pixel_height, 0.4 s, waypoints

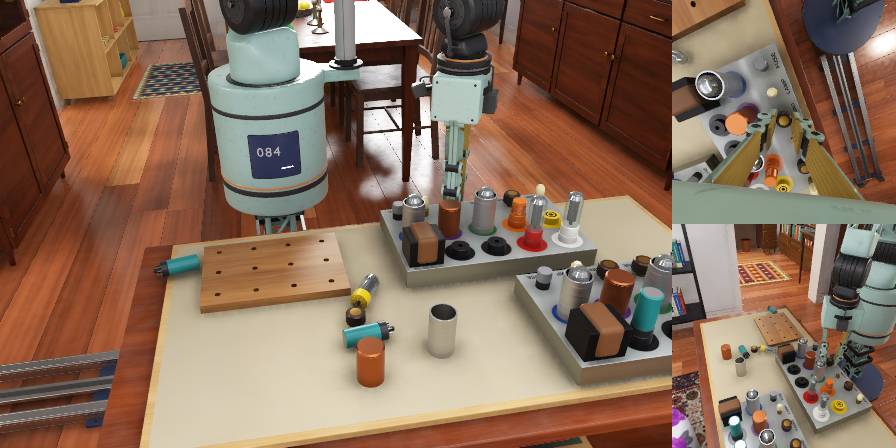R 207 524 970, 0 100 0, 36 0 93, 28. Base. Camera 617, -2 52 86, 100 3 0

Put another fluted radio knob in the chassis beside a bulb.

R452203070500500501490 B500500500
